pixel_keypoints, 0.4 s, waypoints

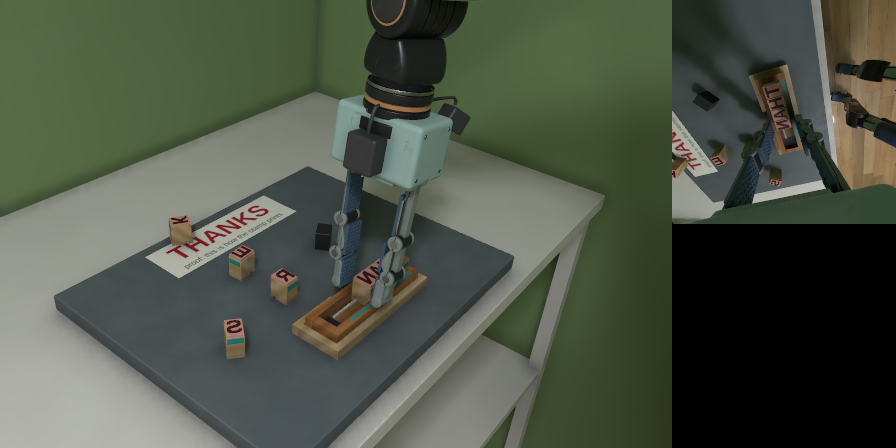R 30 54 709, -14 89 44, 78 38 -50, 38. Camera 493, 6 -84 -54

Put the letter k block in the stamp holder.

R548402490507544491551578490
